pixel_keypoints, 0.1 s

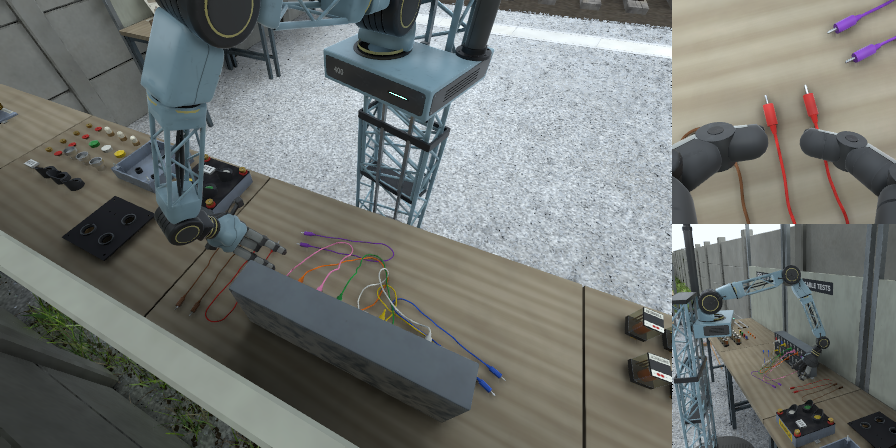R -262 35 954, 36 14 92, 73 57 -38, 23, tips 0 -24 158, 30 125 157, 0 22 160, -30 125 157. Camera 855, -3 -62 -78

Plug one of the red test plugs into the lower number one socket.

R389521530412520524419527527t500500500i500500500m500500500r500500500
